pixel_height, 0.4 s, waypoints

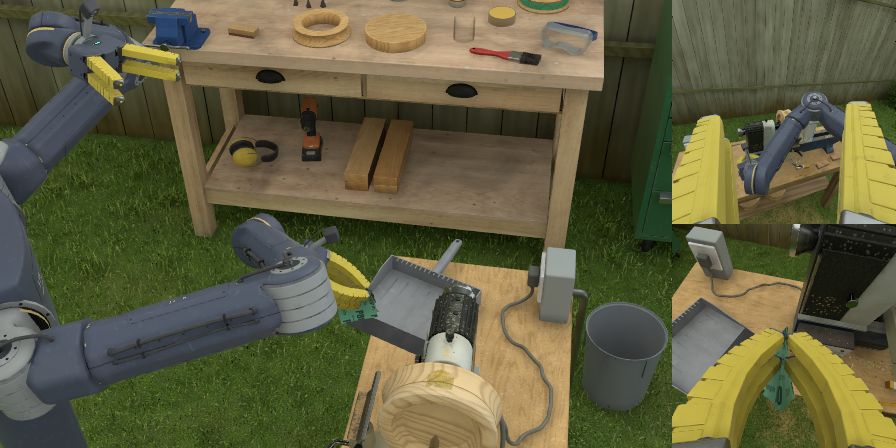R -13 1232 1221, 81 58 -10, -12 0 -99, 2. L -350 758 1278, 83 7 -55, -53 -20 -82, 110. Camera 1515, -3 65 76, 100 5 0

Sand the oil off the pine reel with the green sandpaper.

R348294359500504500503 L151080757500500500501
